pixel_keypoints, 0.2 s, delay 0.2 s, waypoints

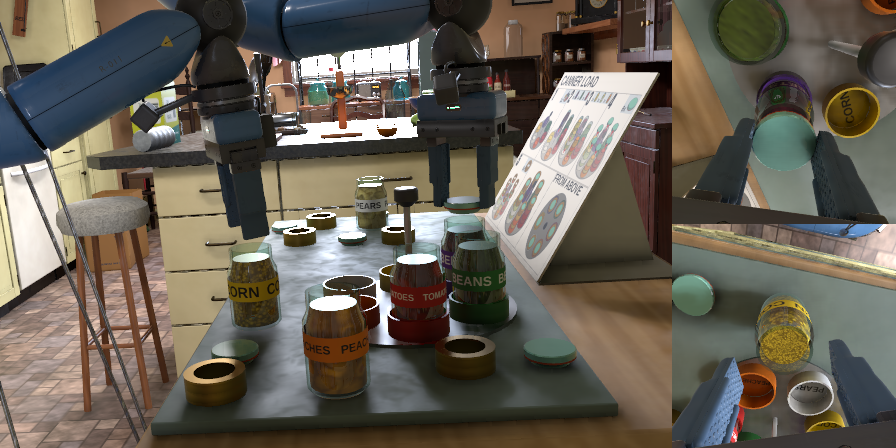R -101 -4 806, 14 96 23, -34 -17 93, 69. L 154 -33 858, 7 98 21, -86 -5 51, 47. Base. Camera 290, -7 -98 -20

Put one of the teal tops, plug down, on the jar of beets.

R395379511423546511405522510 L623327507602475504651478508 B501499500
